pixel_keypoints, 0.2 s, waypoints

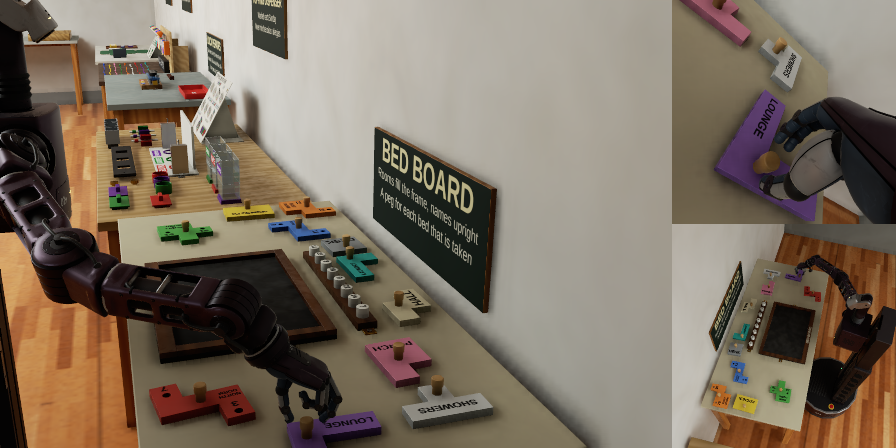R -42 270 1053, 0 95 32, 99 -5 15, 34, tips 13 16 105, 20 63 106, 5 63 105, -8 34 56, -18 33 50. Base. Camera 641, 0 -95 -32

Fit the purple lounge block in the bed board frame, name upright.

R470678504457792505483788503t501511498i500492499m500493499r500499500l500500499
